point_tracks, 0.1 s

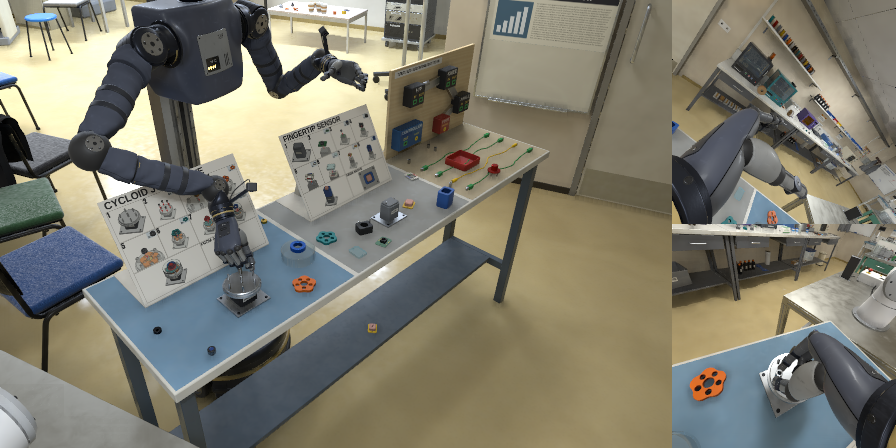R -229 108 1382, 41 76 50, -1 55 -83, 2, tips 16 34 124, 16 58 126, 7 44 69, -10 41 62, -21 40 56. L 21 -437 1550, -17 60 -78, -98 -6 17, 96, tips 15 12 123, 21 -106 124, 4 -106 125, -13 -107 122, -28 -104 102. Base. Camera 963, 1 -83 -56
0: (226.1, 229.4, 1.322)
1: (250.0, 260.8, 1.391)
2: (248.8, 265.8, 1.373)
3: (0.016, 0.034, 0.124)
4: (0.016, 0.058, 0.126)
5: (0.007, 0.044, 0.069)
6: (-0.010, 0.041, 0.062)
7: (-0.021, 0.040, 0.056)
10: (348.0, 62.6, 1.643)
11: (323.0, 77.0, 1.560)
12: (361.1, 77.2, 1.540)
13: (0.015, 0.012, 0.123)
14: (0.021, -0.106, 0.124)
15: (0.004, -0.106, 0.125)
16: (-0.013, -0.107, 0.122)
17: (-0.028, -0.104, 0.102)
base: (0.000, 0.000, 0.000)

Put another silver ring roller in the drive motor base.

0: (225.9, 231.3, 1.324)
1: (249.7, 262.7, 1.392)
2: (248.6, 267.4, 1.376)
3: (0.015, 0.037, 0.124)
4: (0.017, 0.054, 0.125)
5: (0.007, 0.044, 0.070)
10: (348.0, 62.6, 1.643)
11: (323.0, 77.0, 1.559)
12: (361.1, 77.2, 1.539)
